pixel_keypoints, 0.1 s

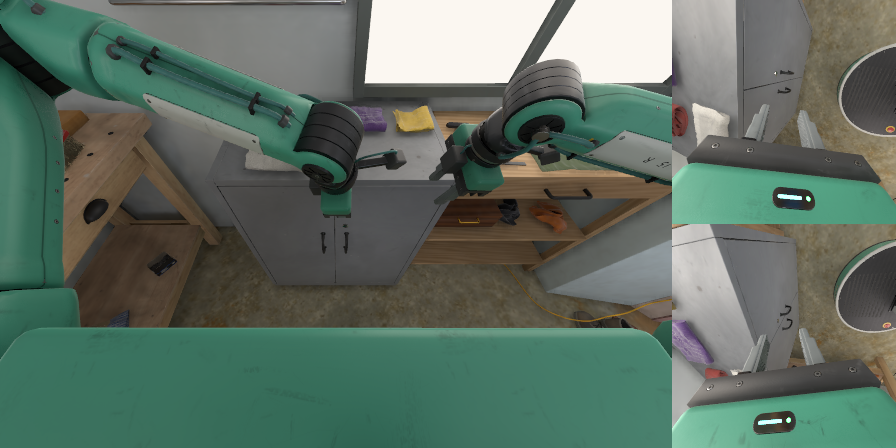R 213 -75 463, -15 32 94, 6 95 -32, 45. L 12 -47 472, 10 23 97, -3 97 -23, 43. Base. Head 0 55. Camera 1359, 0 -57 -82

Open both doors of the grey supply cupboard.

R645391500598424500604466500 L483458561488502555493461545 B500500500
